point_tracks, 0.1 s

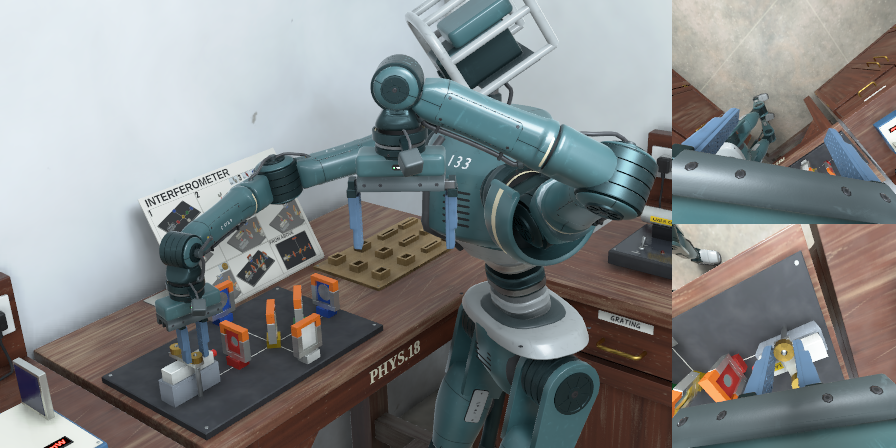R -260 238 1734, 6 92 38, -81 27 -53, 25. L 90 19 1235, 7 93 37, -99 1 15, 110. Base. Camera 1824, -7 -92 -38
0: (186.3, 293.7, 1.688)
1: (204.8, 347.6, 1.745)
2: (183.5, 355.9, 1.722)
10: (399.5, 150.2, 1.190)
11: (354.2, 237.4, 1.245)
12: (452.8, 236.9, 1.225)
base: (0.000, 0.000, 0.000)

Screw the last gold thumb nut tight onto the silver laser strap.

0: (186.2, 294.0, 1.689)
1: (199.7, 351.3, 1.736)
2: (188.9, 352.6, 1.734)
10: (399.5, 150.0, 1.190)
11: (354.2, 237.2, 1.245)
12: (452.8, 236.7, 1.225)
